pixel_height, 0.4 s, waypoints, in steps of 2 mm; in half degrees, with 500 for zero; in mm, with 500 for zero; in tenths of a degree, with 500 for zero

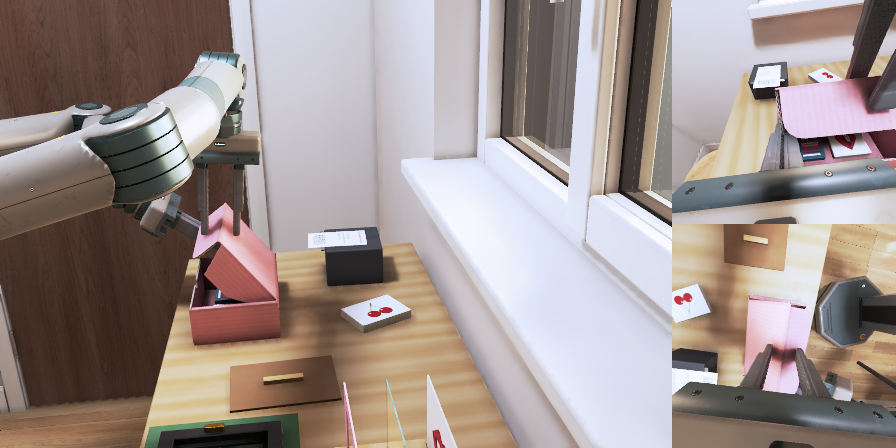R -217 420 1140, -10 99 -1, -99 -10 -9, 42. L -228 501 1247, 81 58 9, 12 -2 -99, 2. Base. Camera 1352, -2 35 94, 100 5 0

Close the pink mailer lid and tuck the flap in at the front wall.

R224232460503501465483 L227246426500500501498 B500500500
